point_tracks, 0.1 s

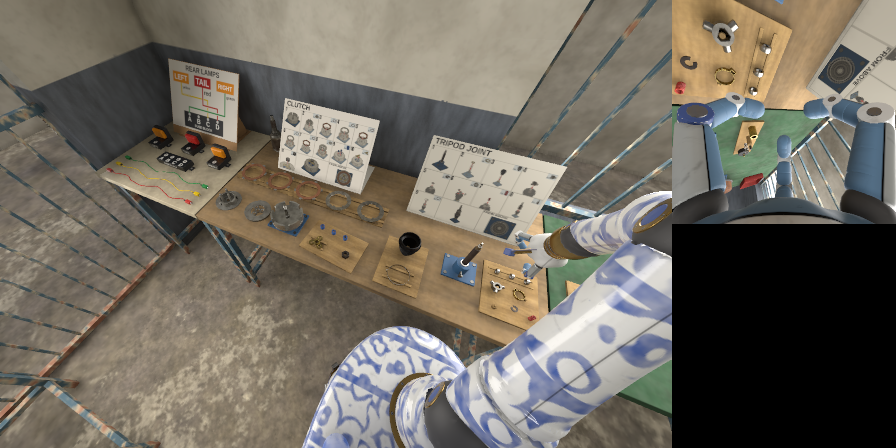R 571 95 715, 30 27 92, 46 -88 11, 48, tips 0 -32 133, 27 16 132, -27 16 132. Base. Camera 1583, 0 -59 -81
0: (550.6, 248.3, 0.605)
1: (525.2, 265.7, 0.712)
2: (533.9, 245.1, 0.719)
3: (0.000, -0.032, 0.133)
4: (0.027, 0.016, 0.132)
5: (-0.027, 0.016, 0.132)
base: (0.000, 0.000, 0.000)

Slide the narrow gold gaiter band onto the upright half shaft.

0: (553.7, 263.5, 0.620)
1: (527.9, 284.3, 0.717)
2: (532.2, 263.4, 0.737)
4: (0.027, 0.017, 0.133)
5: (-0.027, 0.017, 0.133)
